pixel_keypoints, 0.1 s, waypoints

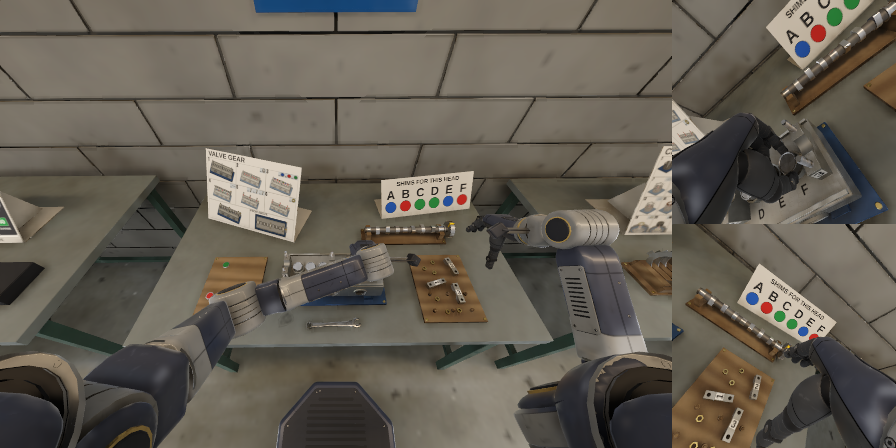R 390 58 607, 0 65 76, 0 -76 65, 96, tips 15 -12 123, 21 106 124, 4 106 125, -13 107 122, -28 104 102. L 96 132 716, -1 66 75, 1 75 -66, 14, tips 15 -28 124, 15 -68 125, 7 -46 63, -10 -42 56, -22 -42 51. Base. Head 0 49. Camera 743, 0 -66 -75

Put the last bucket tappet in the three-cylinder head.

R667485501651558500633506500 L534527500529564506528556493t501489497i502511497m500501501r500500500l501500500 B500500500 E498500
